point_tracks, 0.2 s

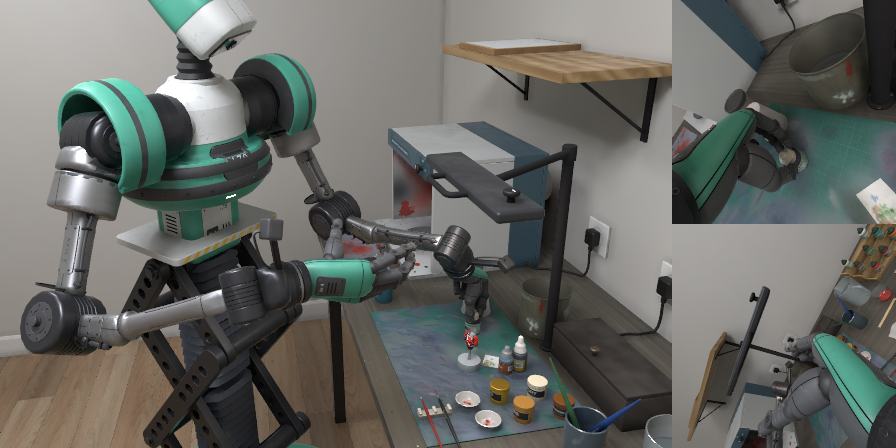R 55 21 872, 41 -49 77, 90 34 -26, 96, tips 15 -12 123, 21 106 124, 4 106 125, -13 107 122, -28 104 102. L 299 194 1267, 4 94 35, -52 32 -79, 21, tips 15 -28 124, 24 -63 126, 7 -65 125, -10 -40 66, -21 -39 59. Camera 708, -4 -93 -37
0: (339.4, 283.0, 0.779)
1: (336.5, 224.1, 0.887)
2: (407.9, 251.1, 0.857)
3: (0.015, -0.012, 0.123)
4: (0.021, 0.106, 0.124)
5: (0.004, 0.106, 0.125)
6: (-0.013, 0.107, 0.122)
7: (-0.028, 0.104, 0.102)
10: (475.1, 262.0, 1.225)
11: (469.7, 316.7, 1.251)
12: (476.0, 308.4, 1.283)
13: (0.015, -0.028, 0.124)
14: (0.024, -0.063, 0.126)
15: (0.007, -0.065, 0.125)
16: (-0.010, -0.040, 0.066)
17: (-0.021, -0.039, 0.059)

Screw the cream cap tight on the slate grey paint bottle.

10: (475.1, 262.1, 1.225)
11: (469.8, 316.7, 1.251)
12: (475.9, 308.7, 1.283)
13: (0.015, -0.027, 0.124)
14: (0.024, -0.057, 0.126)
15: (0.007, -0.066, 0.125)
16: (-0.010, -0.040, 0.065)
